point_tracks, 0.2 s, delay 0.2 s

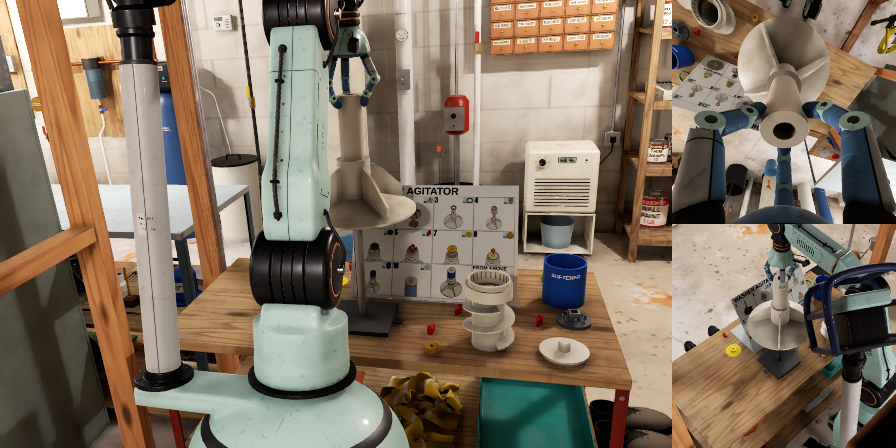R 30 -264 1217, 6 94 33, -92 -7 39, 46, tips 0 -31 146, 27 16 146, -27 16 146. Base. Camera 1409, -7 -94 -33
0: (345.7, 40.5, 1.178)
1: (363.5, 99.2, 1.204)
2: (334.6, 99.5, 1.230)
3: (0.000, -0.031, 0.146)
4: (0.027, 0.016, 0.146)
5: (-0.027, 0.016, 0.146)
base: (0.000, 0.000, 0.000)

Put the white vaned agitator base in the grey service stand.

0: (345.9, 44.1, 1.180)
1: (360.4, 102.7, 1.209)
2: (338.0, 102.9, 1.229)
3: (0.000, -0.011, 0.138)
4: (0.002, 0.002, 0.133)
5: (-0.002, 0.001, 0.133)
